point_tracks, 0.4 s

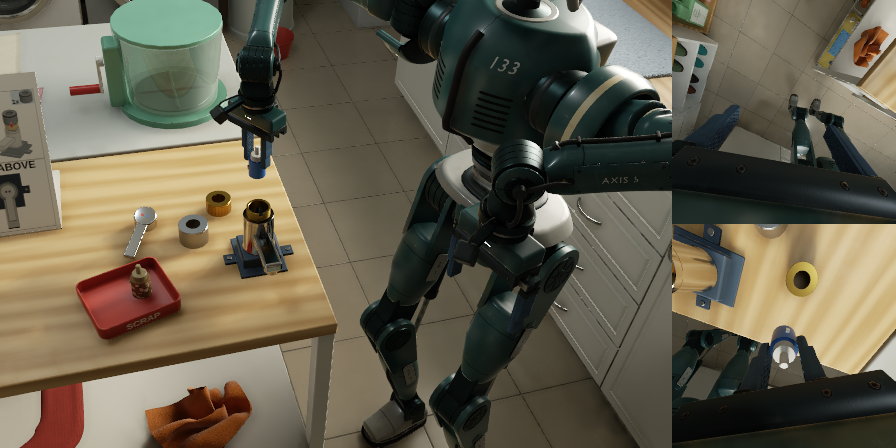R -157 -132 1506, -7 75 66, -79 -44 42, 33. L 201 95 1027, -7 75 66, -56 -57 59, 110. Base. Camera 1023, 7 -75 -66
0: (255.9, 105.2, 1.426)
1: (266.3, 162.0, 1.495)
2: (246.2, 151.1, 1.517)
10: (501.9, 227.5, 0.947)
11: (451.7, 264.3, 1.065)
12: (517.0, 324.9, 0.988)
base: (0.000, 0.000, 0.000)

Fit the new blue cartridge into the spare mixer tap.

0: (255.8, 100.2, 1.333)
1: (267.3, 155.5, 1.414)
2: (245.0, 154.8, 1.411)
10: (501.8, 227.7, 0.947)
11: (451.7, 264.5, 1.065)
12: (516.9, 325.0, 0.988)
